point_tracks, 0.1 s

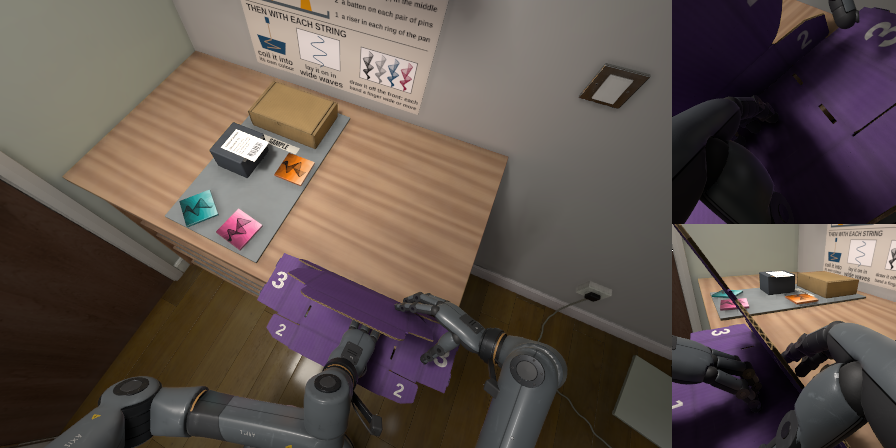R 166 225 660, -61 44 66, -36 -90 27, 96, tips 17 -9 123, 29 105 124, 6 102 125, -18 102 121. L 54 294 715, 3 44 90, -45 81 -38, 96, tips 17 30 113, 31 -123 112, 6 -127 111, -20 -123 111. Base. Camera 1636, -3 -45 -89
0: (464.4, 316.7, 0.581)
1: (426.1, 358.5, 0.645)
2: (402.6, 303.9, 0.675)
3: (0.017, -0.009, 0.123)
4: (0.029, 0.105, 0.124)
5: (0.006, 0.102, 0.125)
6: (-0.018, 0.102, 0.121)
10: (361.2, 348.2, 0.607)
11: (347.7, 378.1, 0.693)
12: (369.4, 328.8, 0.737)
13: (0.017, 0.030, 0.113)
14: (0.031, -0.123, 0.112)
15: (0.006, -0.127, 0.111)
16: (-0.020, -0.123, 0.111)
base: (0.000, 0.000, 0.000)

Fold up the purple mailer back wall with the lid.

0: (458.1, 317.5, 0.588)
1: (426.4, 358.2, 0.658)
2: (399.3, 308.0, 0.686)
4: (0.028, 0.099, 0.126)
6: (-0.017, 0.103, 0.121)
10: (361.2, 347.0, 0.613)
11: (347.3, 377.9, 0.697)
12: (368.9, 329.1, 0.743)
14: (0.031, -0.122, 0.113)
15: (0.006, -0.122, 0.115)
16: (-0.020, -0.123, 0.110)
